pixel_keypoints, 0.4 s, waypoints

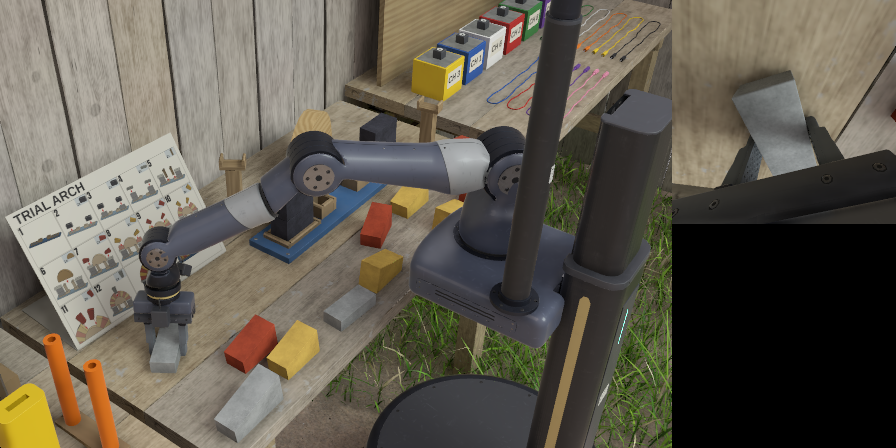R -335 248 1659, -1 90 44, 100 3 -2, 51. Base. Camera 1197, 1 -81 -59

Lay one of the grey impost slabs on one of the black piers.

R328603498317680498347681498 B500500500
